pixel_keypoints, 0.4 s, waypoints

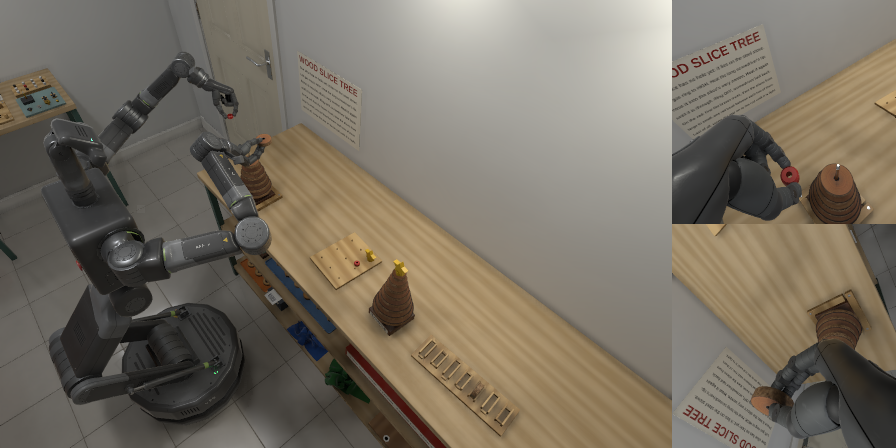R -256 -269 1392, 57 -62 54, 1 66 75, 8, tips 15 35 125, 24 59 125, 7 58 126, -10 43 56, -22 42 51. L -395 -408 1541, 17 88 44, -91 31 -27, 8, tips 16 -30 124, 16 -63 124, 7 -44 67, -10 -41 61, -21 -40 54. Base. Camera 1253, 0 -66 -75

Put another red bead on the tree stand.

R398408500423376503424382497t502516495i498493498m499491496r500500500l501499500 L400322514406371513410370511t500497499i500503499m500500500r500500500l500500500 B500500500
